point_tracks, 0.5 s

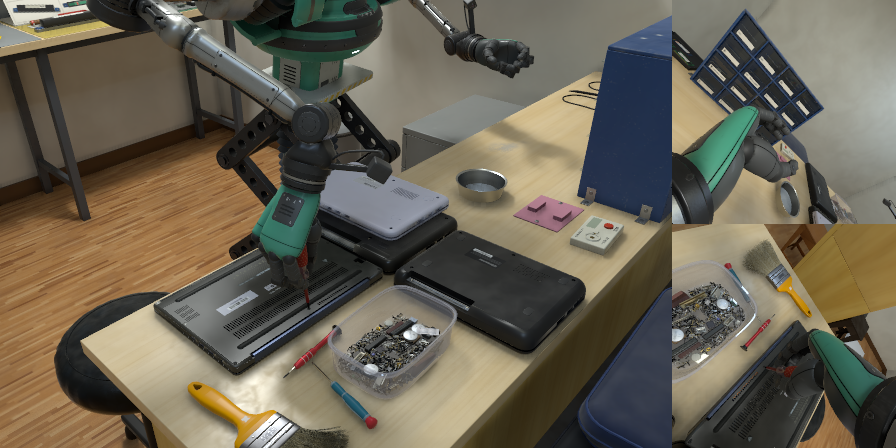R -48 72 862, 9 65 76, -52 68 -52, 8, tips 15 33 124, 23 57 125, 6 56 125, -10 44 56, -22 42 50. L 373 -358 1318, -19 52 -83, -98 -5 20, 42, tips 15 -18 124, 23 -75 126, 6 -75 125, -10 -40 66, -21 -39 60. Base. Camera 584, -2 -86 -51
0: (289.0, 218.3, 0.771)
1: (306.5, 266.4, 0.869)
2: (295.8, 280.6, 0.854)
3: (0.015, 0.033, 0.124)
4: (0.023, 0.057, 0.125)
5: (0.006, 0.056, 0.125)
6: (-0.010, 0.044, 0.056)
7: (-0.022, 0.042, 0.050)
10: (504.0, 43.9, 1.417)
11: (491.5, 59.1, 1.324)
12: (520.8, 59.1, 1.312)
13: (0.015, -0.018, 0.124)
14: (0.023, -0.075, 0.126)
15: (0.006, -0.075, 0.125)
16: (-0.010, -0.040, 0.066)
17: (-0.021, -0.039, 0.060)
base: (0.000, 0.000, 0.000)

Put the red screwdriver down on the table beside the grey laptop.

0: (286.0, 222.3, 0.775)
1: (305.8, 271.6, 0.870)
2: (296.8, 281.5, 0.861)
3: (0.018, 0.053, 0.117)
4: (0.021, 0.045, 0.120)
5: (0.006, 0.050, 0.123)
7: (-0.021, 0.042, 0.050)
10: (504.2, 43.9, 1.416)
11: (491.7, 59.2, 1.323)
12: (521.1, 59.3, 1.311)
13: (0.015, -0.018, 0.125)
16: (-0.010, -0.041, 0.066)
